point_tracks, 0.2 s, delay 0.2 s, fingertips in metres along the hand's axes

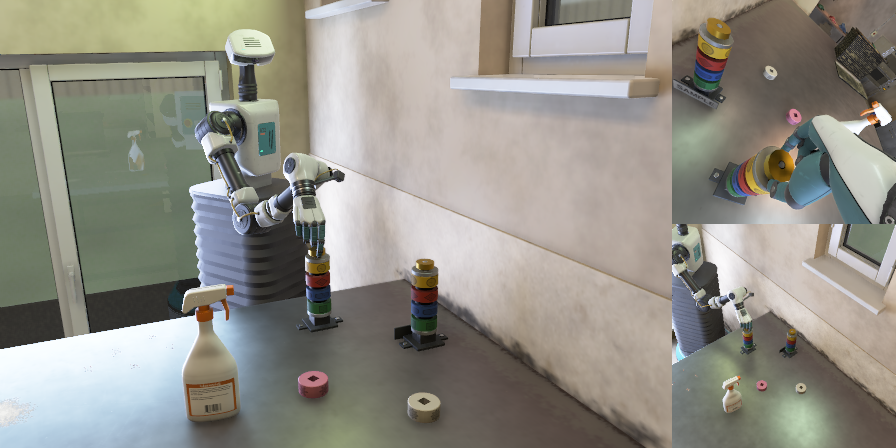R -49 65 1454, 3 96 27, 24 25 -94, 22, tips 15 21 124, 16 72 125, 7 43 67, -10 40 60, -21 40 54. Base. Camera 665, -3 -96 -27
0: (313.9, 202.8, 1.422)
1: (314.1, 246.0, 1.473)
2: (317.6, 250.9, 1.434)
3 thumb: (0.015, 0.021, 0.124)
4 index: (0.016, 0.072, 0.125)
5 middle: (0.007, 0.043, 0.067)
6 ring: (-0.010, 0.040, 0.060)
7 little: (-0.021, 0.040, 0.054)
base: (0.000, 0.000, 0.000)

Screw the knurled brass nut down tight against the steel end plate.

0: (314.6, 202.7, 1.421)
1: (318.5, 245.7, 1.474)
2: (313.5, 251.2, 1.431)
3 thumb: (0.015, 0.017, 0.124)
4 index: (0.015, 0.075, 0.126)
5 middle: (0.007, 0.043, 0.069)
7 little: (-0.021, 0.040, 0.055)
